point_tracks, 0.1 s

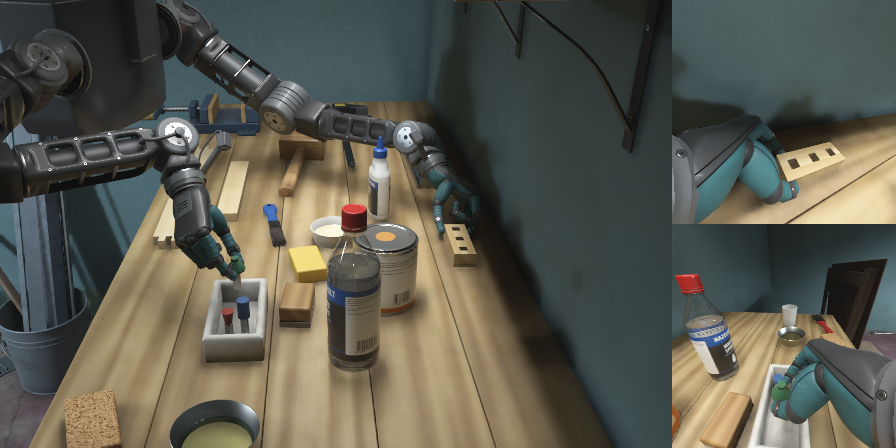R -159 65 1068, 55 78 30, -14 44 -89, 14, tips 15 28 124, 15 67 125, 7 45 63, -10 43 56. L 235 12 1350, -17 93 -32, -98 -14 11, 22, tips 16 -21 124, 16 -72 125, 6 -45 63, -10 -43 56. Camera 633, -1 -90 -44
0: (185.8, 204.2, 1.032)
1: (235.7, 259.7, 1.083)
2: (229.9, 270.4, 1.053)
3: (0.015, 0.028, 0.124)
4: (0.015, 0.067, 0.125)
5: (0.007, 0.045, 0.063)
6: (-0.010, 0.043, 0.056)
10: (460.8, 173.6, 1.389)
11: (443.6, 227.4, 1.353)
12: (464.9, 230.4, 1.348)
13: (0.016, -0.021, 0.124)
14: (0.016, -0.072, 0.125)
15: (0.006, -0.045, 0.063)
16: (-0.010, -0.043, 0.056)

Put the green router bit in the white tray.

0: (187.0, 214.2, 1.039)
1: (235.4, 271.0, 1.084)
2: (232.0, 277.5, 1.066)
3: (0.016, 0.040, 0.121)
4: (0.016, 0.056, 0.122)
5: (0.007, 0.044, 0.064)
6: (-0.010, 0.042, 0.056)
10: (460.9, 173.5, 1.389)
11: (447.4, 227.8, 1.352)
12: (461.2, 229.8, 1.349)
13: (0.017, -0.037, 0.120)
14: (0.017, -0.055, 0.121)
